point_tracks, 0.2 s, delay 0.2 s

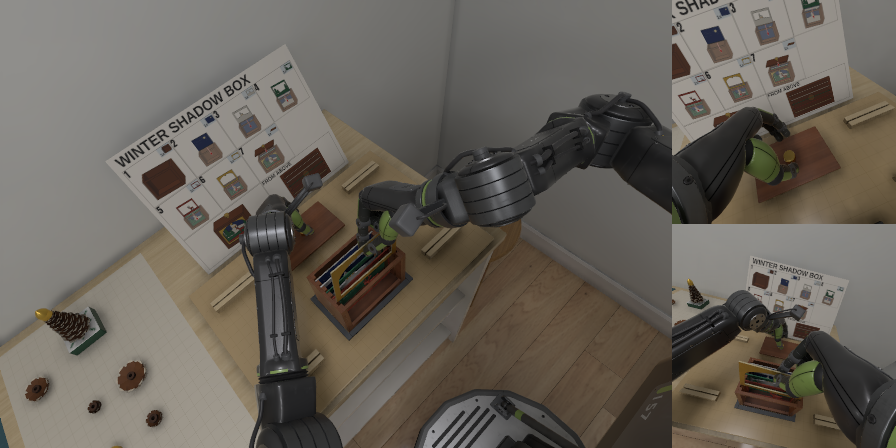R 45 29 576, -25 68 69, -56 -68 47, 0, tips 16 39 124, 17 51 125, 7 45 62, -10 43 56, -22 42 51. L -75 -5 795, 42 26 87, 65 58 -49, 43, tips 15 -18 125, 24 -76 126, 7 -76 126, -10 -40 66, -22 -39 60. Base. Camera 728, -15 -52 -84
0: (393.7, 182.3, 0.493)
1: (369.2, 247.5, 0.571)
2: (361.2, 238.0, 0.580)
3: (0.016, 0.039, 0.124)
4: (0.017, 0.051, 0.125)
5: (0.007, 0.045, 0.062)
6: (-0.010, 0.043, 0.056)
7: (-0.022, 0.042, 0.051)
10: (265.1, 203.1, 0.691)
11: (308.3, 229.6, 0.780)
12: (289.7, 212.0, 0.810)
13: (0.015, -0.018, 0.125)
14: (0.024, -0.076, 0.126)
15: (0.007, -0.076, 0.126)
16: (-0.010, -0.040, 0.066)
17: (-0.022, -0.039, 0.060)
base: (0.000, 0.000, 0.000)

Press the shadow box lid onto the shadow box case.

0: (392.9, 187.0, 0.496)
1: (369.8, 249.9, 0.577)
2: (361.8, 240.4, 0.586)
3: (0.018, 0.050, 0.120)
4: (0.019, 0.040, 0.121)
6: (-0.010, 0.044, 0.056)
7: (-0.021, 0.042, 0.051)
10: (265.0, 203.2, 0.691)
11: (308.2, 229.7, 0.780)
12: (289.6, 212.1, 0.810)
17: (-0.021, -0.039, 0.060)
